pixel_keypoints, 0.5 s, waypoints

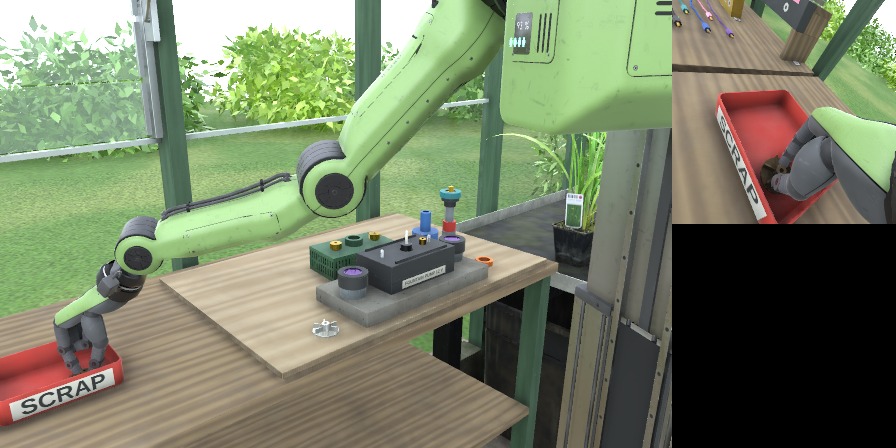R -380 220 854, 1 98 20, -97 -4 24, 3, tips 15 35 124, 16 60 125, 7 45 63, -10 43 56. Base. Camera 486, -2 -95 -31

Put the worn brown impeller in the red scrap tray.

R243601501262716498239711503t500485500i499513500m500500502r500498504 B500500500
